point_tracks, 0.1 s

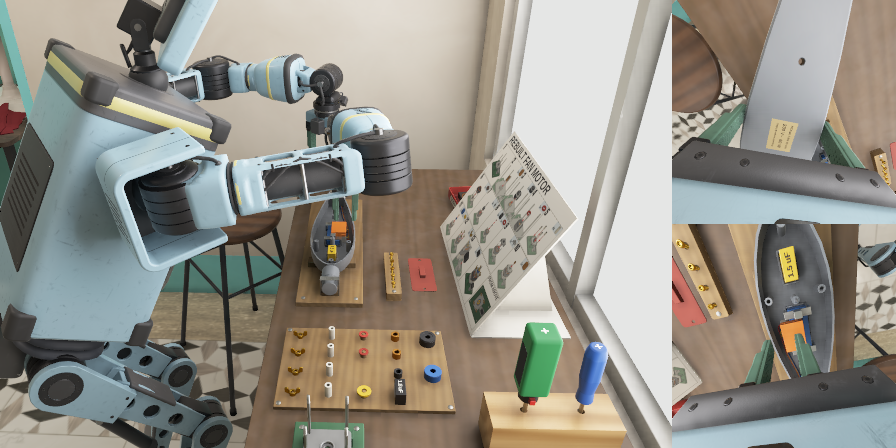R 22 -22 1316, 0 87 49, -100 -2 3, 30. L -24 -179 1508, 0 87 50, 73 34 -59, 100. Base. Camera 716, 0 -87 -49
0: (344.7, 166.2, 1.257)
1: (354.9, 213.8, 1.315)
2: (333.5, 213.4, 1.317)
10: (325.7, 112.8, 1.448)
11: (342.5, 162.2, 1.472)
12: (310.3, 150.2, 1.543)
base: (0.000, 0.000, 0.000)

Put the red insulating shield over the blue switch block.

0: (362.3, 164.8, 1.230)
1: (371.8, 213.4, 1.287)
2: (349.9, 213.0, 1.289)
10: (325.9, 112.7, 1.448)
11: (341.3, 161.6, 1.475)
12: (311.7, 150.6, 1.540)
